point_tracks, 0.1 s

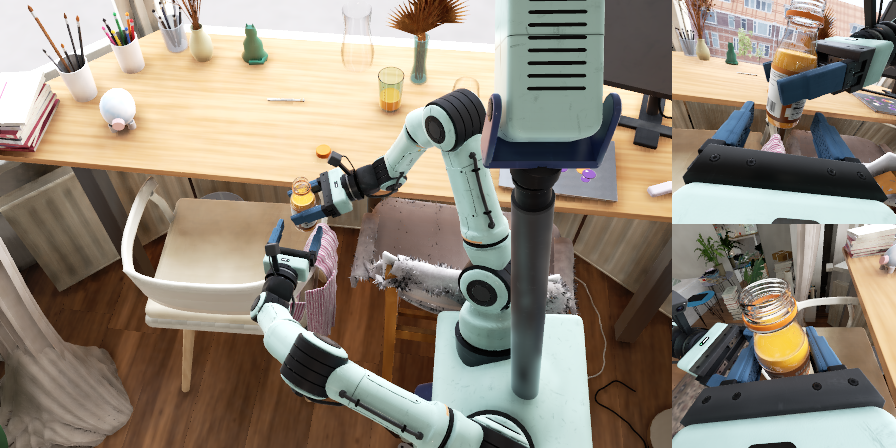R -89 -38 1496, -92 33 23, -14 -80 59, 60. L -82 14 1509, 24 -74 63, 97 17 -17, 80. Camera 1341, -4 -59 -81
0: (344.6, 187.7, 1.469)
1: (297.2, 220.0, 1.473)
2: (293.4, 192.2, 1.519)
10: (283.5, 270.7, 1.433)
11: (320.2, 233.0, 1.500)
12: (277.7, 225.3, 1.517)

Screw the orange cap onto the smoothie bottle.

0: (344.7, 187.5, 1.468)
1: (297.0, 218.1, 1.475)
2: (293.7, 193.7, 1.516)
10: (288.3, 259.3, 1.453)
11: (324.3, 222.5, 1.521)
12: (282.2, 215.1, 1.537)
